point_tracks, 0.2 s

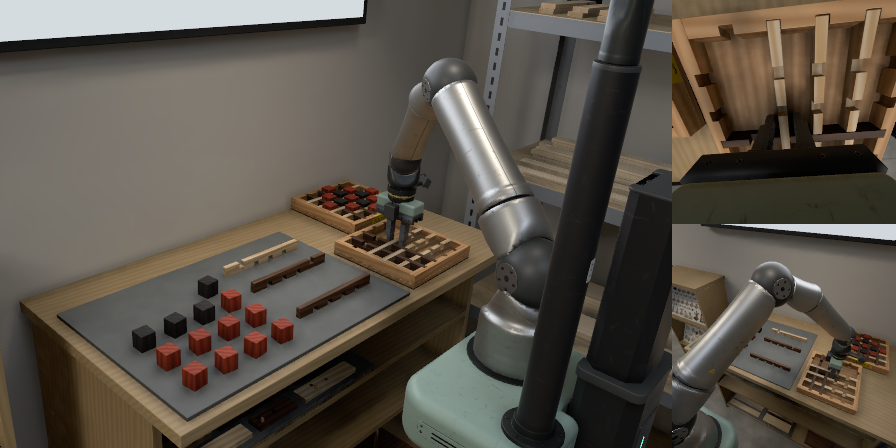R 149 46 1656, -6 91 41, 75 31 -58, 26. Camera 1530, 6 -91 -40
0: (399.9, 196.9, 1.607)
1: (387.6, 238.7, 1.669)
2: (402.4, 244.7, 1.643)

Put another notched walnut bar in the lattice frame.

0: (400.4, 189.6, 1.599)
1: (388.0, 231.9, 1.661)
2: (402.9, 237.8, 1.634)
